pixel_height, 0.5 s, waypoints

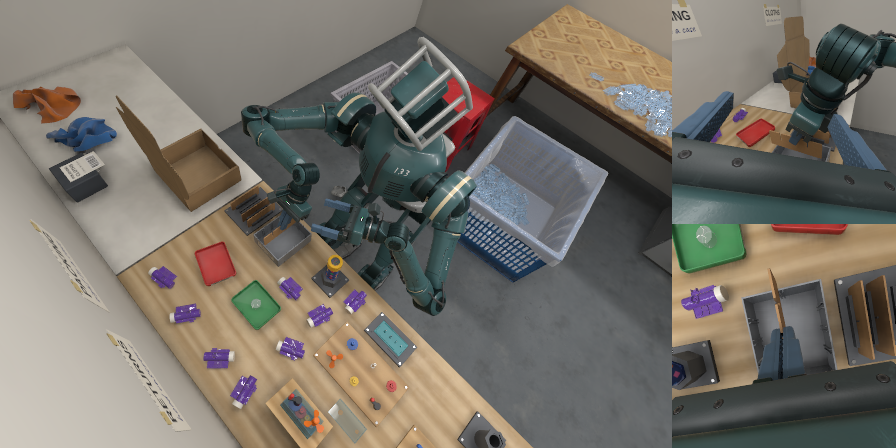R -57 975 534, -30 91 -29, -70 0 71, 2. L 58 821 487, -95 7 30, 31 34 89, 110. Base. Camera 1098, 10 87 49, 99 -11 0

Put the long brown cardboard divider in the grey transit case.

R283226100500500501499 L322214277 B500500500
